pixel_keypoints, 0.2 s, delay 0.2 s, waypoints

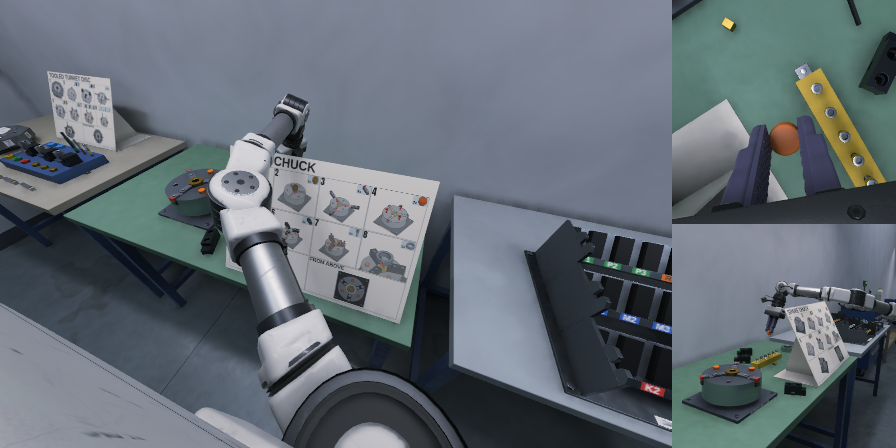R -173 -191 783, -28 51 81, 62 -55 56, 22. Base. Camera 614, 0 -72 -70

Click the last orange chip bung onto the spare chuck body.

R454376502447419509452416494 B499580500
